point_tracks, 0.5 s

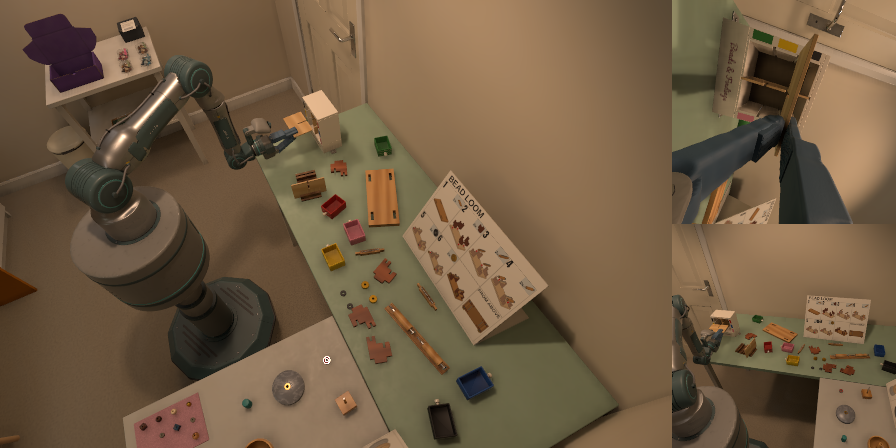R -164 -362 1522, 89 -42 15, -12 -55 -83, 3. Base. Camera 1164, -10 -56 -82
0: (265.3, 142.8, 1.504)
1: (294.0, 133.0, 1.531)
2: (292.8, 128.7, 1.513)
base: (0.000, 0.000, 0.000)

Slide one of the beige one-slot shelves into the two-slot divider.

0: (269.7, 141.1, 1.506)
1: (298.3, 131.4, 1.533)
2: (297.3, 127.5, 1.517)
